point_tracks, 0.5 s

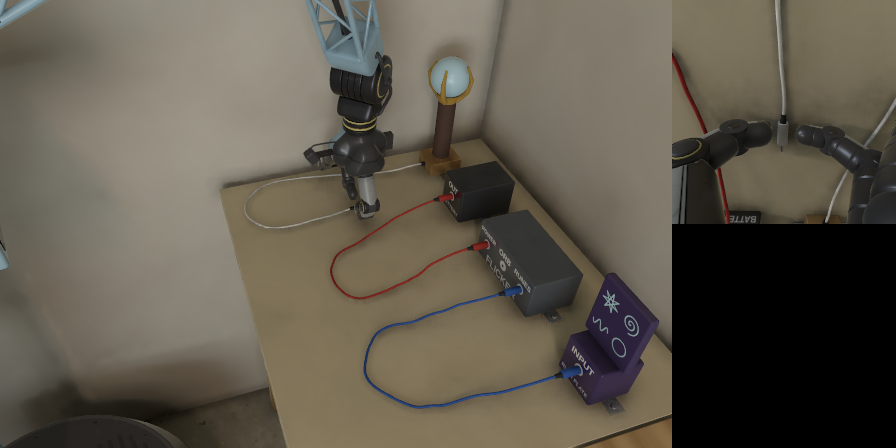R 40 -41 1153, -1 73 68, -31 -65 69, 22, tips 0 -24 158, 30 123 159, 0 22 160, -30 124 157. Base. Camera 757, -1 -74 -67
0: (357.3, 152.3, 1.072)
1: (359.0, 208.9, 1.139)
2: (351.7, 195.4, 1.168)
3: (0.000, -0.024, 0.158)
4: (0.030, 0.123, 0.159)
5: (0.000, 0.022, 0.160)
6: (-0.030, 0.124, 0.157)
base: (0.000, 0.000, 0.000)

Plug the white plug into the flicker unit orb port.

0: (356.8, 158.3, 1.081)
1: (358.8, 214.1, 1.148)
2: (351.6, 200.6, 1.177)
4: (0.030, 0.125, 0.157)
5: (0.000, 0.023, 0.160)
6: (-0.030, 0.124, 0.158)
